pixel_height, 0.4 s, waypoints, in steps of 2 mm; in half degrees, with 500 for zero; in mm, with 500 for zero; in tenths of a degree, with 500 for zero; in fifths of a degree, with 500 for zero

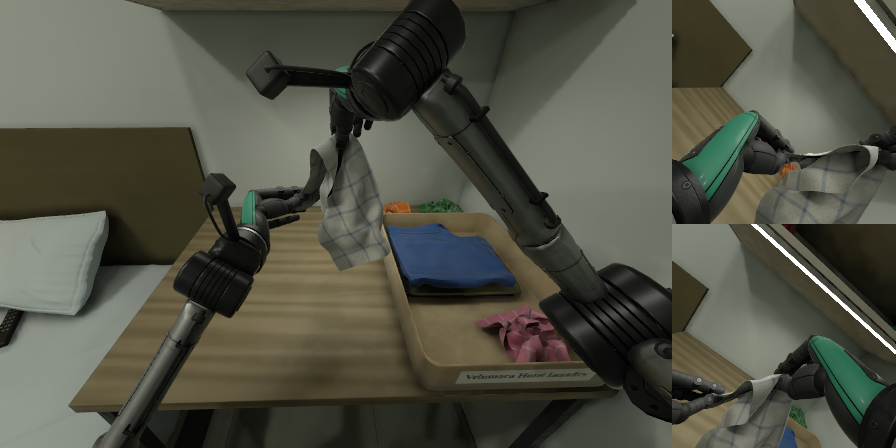R 7 104 415, -8 82 56, -12 -57 81, 0, tips 14 39 125, 21 52 126, 5 52 125, -13 53 122, -28 55 109. L -61 208 417, 73 7 68, 68 2 -73, 0, tips 13 -44 123, 21 -50 126, 5 -50 127, -13 -47 122, -28 -49 109. Base. Head 0 24. Camera 1295, 0 54 84, 100 0 0

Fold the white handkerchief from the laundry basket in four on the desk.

R359138593493494512511t500493499i499510499m499510500r500509500l500509500 L291188551496512518500t507465480i497523488m500514492r500500500l500499500 B500500500 E500504
